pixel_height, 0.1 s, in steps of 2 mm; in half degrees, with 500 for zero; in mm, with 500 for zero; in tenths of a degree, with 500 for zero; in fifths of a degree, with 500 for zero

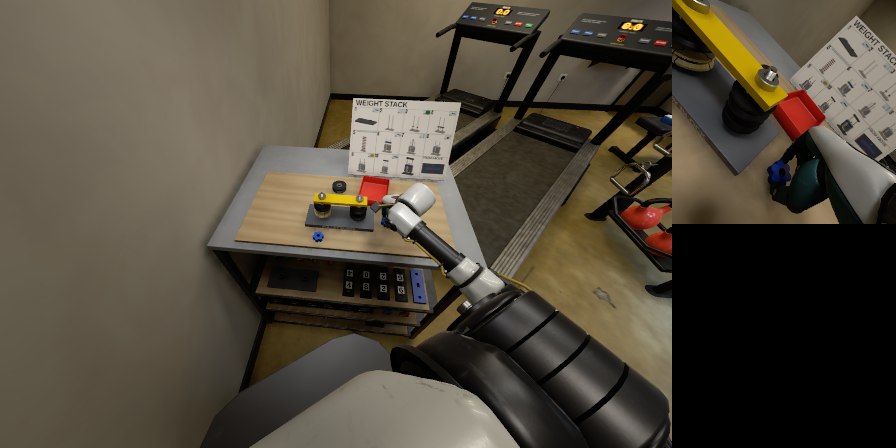R 178 597 521, 1 100 1, -17 0 99, 16, tips 15 25 124, 15 67 126, 7 45 63, -10 43 56, -22 42 51. Base. Head -28 49. Camera 1506, 0 76 64, 100 0 0

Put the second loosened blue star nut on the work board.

R385219455500500500501t500498500i500502500m500500500r500500500l500500500 B500500500
